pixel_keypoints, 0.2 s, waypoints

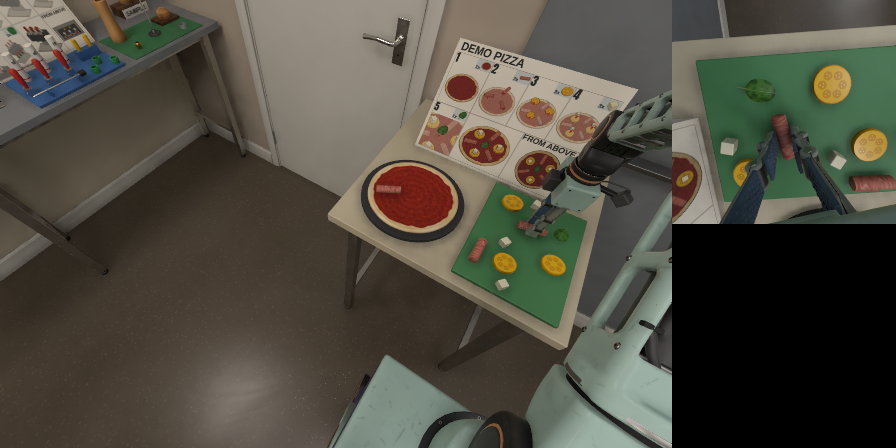R 493 3 761, 0 56 83, -39 76 -52, 21. Base. Camera 673, 0 -55 -83

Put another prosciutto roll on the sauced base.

R728451492698490490698505495 B500500500
